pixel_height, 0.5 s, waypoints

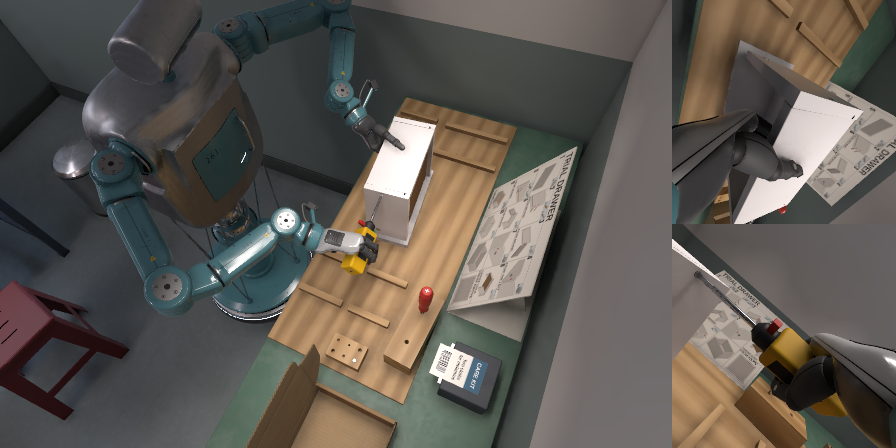R -24 985 494, 52 84 -14, 79 -54 -30, 0, tips 20 42 120, 22 50 114, 5 37 100. L 67 946 786, 67 -14 -73, -11 -99 8, 9, tips 18 -30 127, 22 -55 124, 5 -54 122. Base. Camera 1172, -9 85 52, 99 11 0

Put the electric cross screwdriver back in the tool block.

R368259192499500502500t505530482i496482488m501490484 L399151227499502499491t497481495i498512495m500509496
